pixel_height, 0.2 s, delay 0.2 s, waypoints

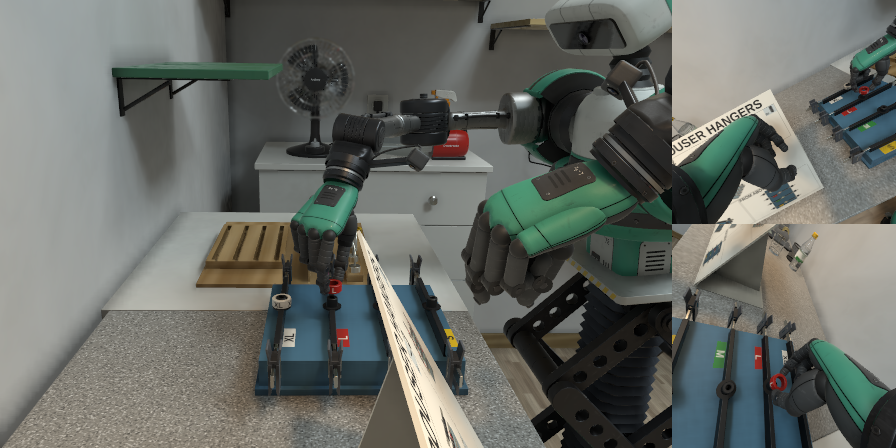R 0 315 735, 0 100 0, -47 0 -88, 12, tips 15 27 124, 15 65 126, 6 44 66, -10 42 59, -21 41 53. L 154 203 456, -4 97 25, 100 4 2, 12, tips 15 -28 124, 15 -66 125, 7 -43 74, -10 -41 66, -21 -40 59. Base. Camera 421, 1 30 95, 100 -2 0

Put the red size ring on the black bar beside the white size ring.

R330291088500500500488t500505499i501495499m500500500r500500499l500500500 L504290218500499500501t500501499i500500500m500500500r500500499l499500499 B500500500
